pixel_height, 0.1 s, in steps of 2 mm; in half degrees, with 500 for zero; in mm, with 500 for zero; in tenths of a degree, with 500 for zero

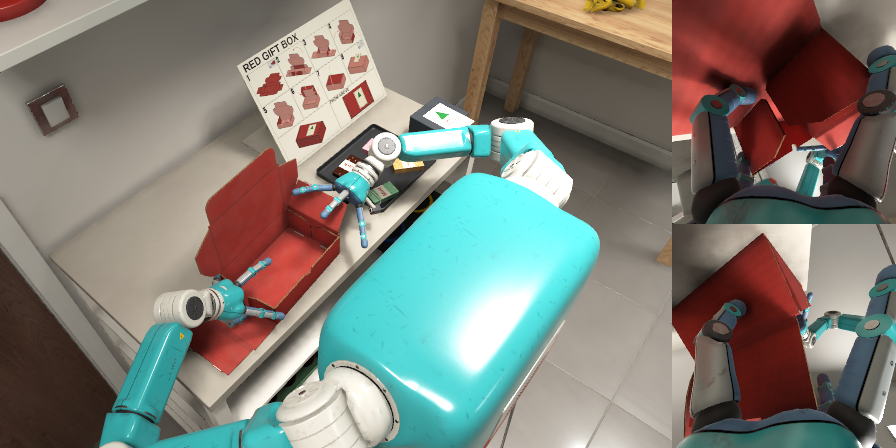R -41 922 781, -63 35 -70, 1 -89 -45, 119, tips 0 -60 126, 98 0 107, 0 73 123, -96 0 108. L -194 976 626, 45 69 57, -78 0 63, 126, tips 0 93 110, 46 0 122, 0 -77 122, -84 0 117. Base. Camera 1901, -1 76 64, 100 2 0

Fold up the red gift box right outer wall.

R322226487511505485507t500489494i500500500m500500500r496500496 L252296460500499499500t500498501i517500499m499506503r500500500 B500500500
